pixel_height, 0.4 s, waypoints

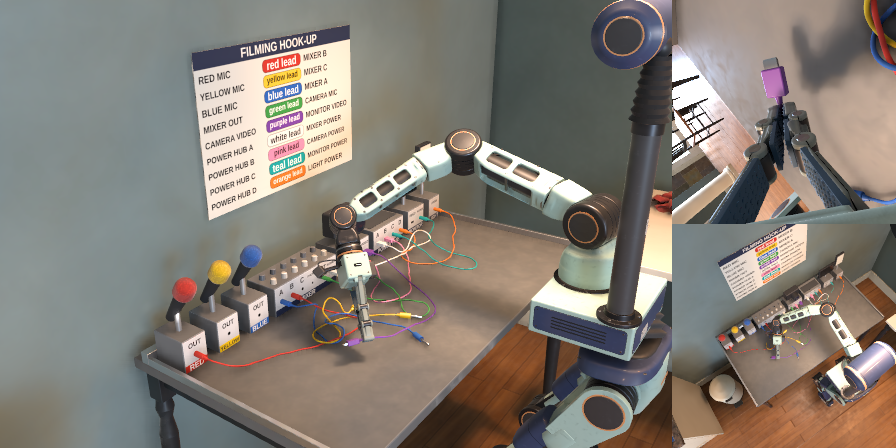R 49 836 1345, 18 75 -64, -21 66 72, 2. Base. Camera 899, -1 39 92, 100 3 0

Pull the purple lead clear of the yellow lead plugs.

R370332059476548499498 B500500500
